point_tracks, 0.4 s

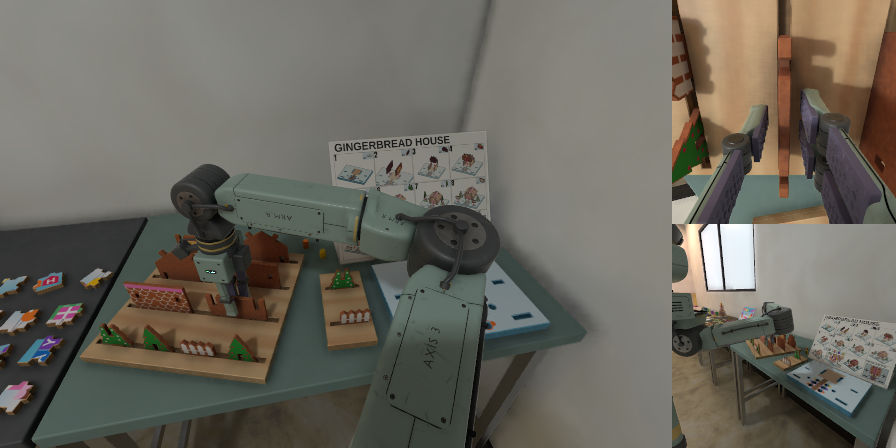R -200 152 609, 0 81 58, 12 -58 81, 25. Base. Camera 540, 0 -82 -57
0: (220.9, 254.1, 0.540)
1: (229.5, 309.0, 0.591)
2: (238.2, 291.3, 0.627)
base: (0.000, 0.000, 0.000)

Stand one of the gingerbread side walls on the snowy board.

0: (221.1, 254.8, 0.540)
1: (232.2, 304.4, 0.602)
2: (236.1, 296.5, 0.618)
